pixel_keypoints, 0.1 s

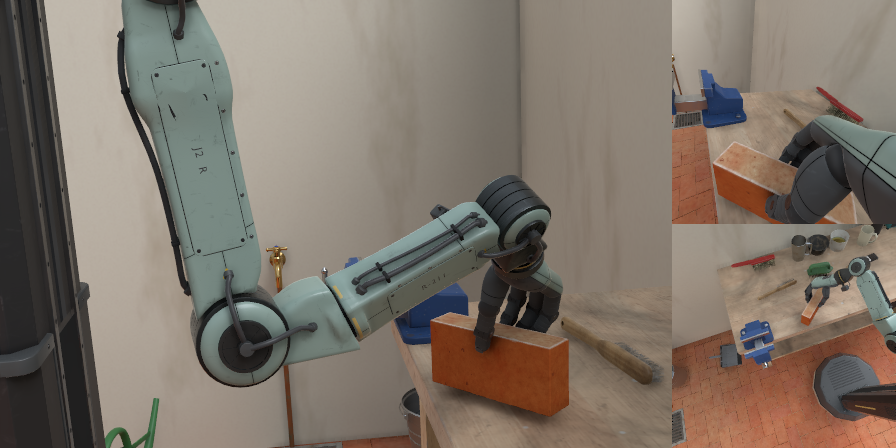R 226 153 1178, -22 86 45, 69 -19 70, 42, tips 19 25 149, 27 86 150, 5 86 150, -17 86 146. Camera 524, -6 -97 -21

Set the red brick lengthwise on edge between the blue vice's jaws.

R677492497641606506663595495t504536489i500481495m501489496r501496499
